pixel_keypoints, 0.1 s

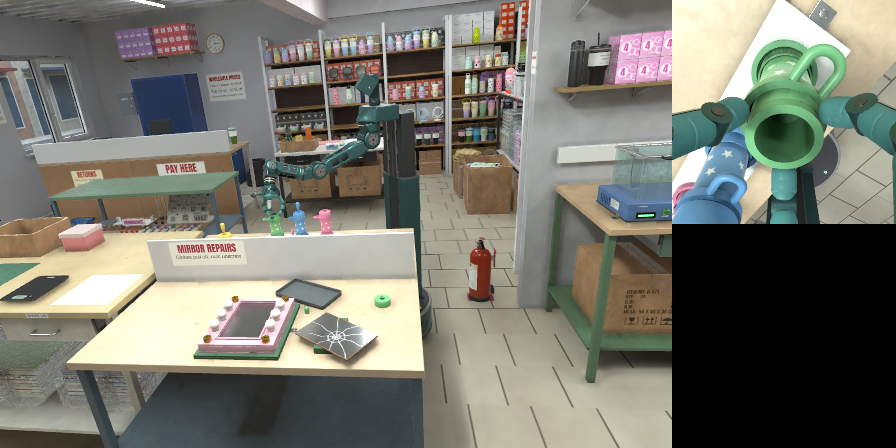R -324 -52 2189, 9 93 34, 8 -35 93, 52, tips 0 -34 152, 30 17 152, -29 17 153. Base. Camera 827, -9 -93 -35

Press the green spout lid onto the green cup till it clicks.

R434451500436488497439479503t500495500i505502500m495503500 B500500500
